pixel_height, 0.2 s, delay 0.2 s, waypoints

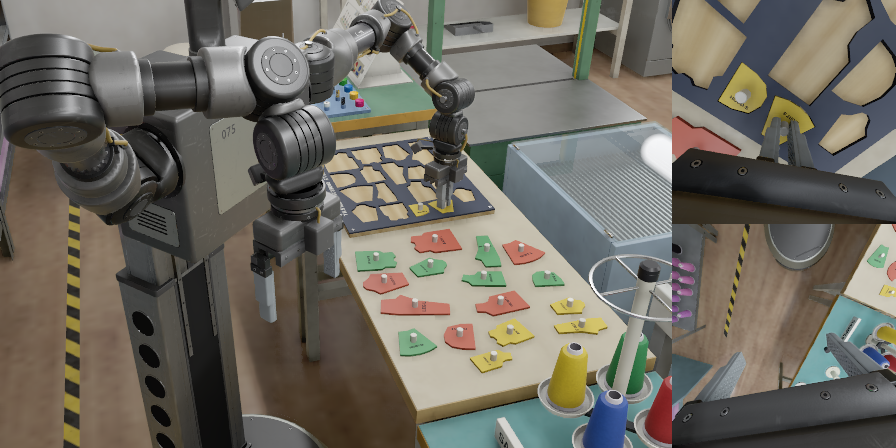R -54 599 790, 0 100 0, 65 0 76, 110. L 259 1004 1678, 0 100 0, 74 0 67, 11. Base. Camera 1033, -1 54 84, 100 1 0

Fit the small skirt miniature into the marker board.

R300287435500500500500 L443201028500500500489 B500500500
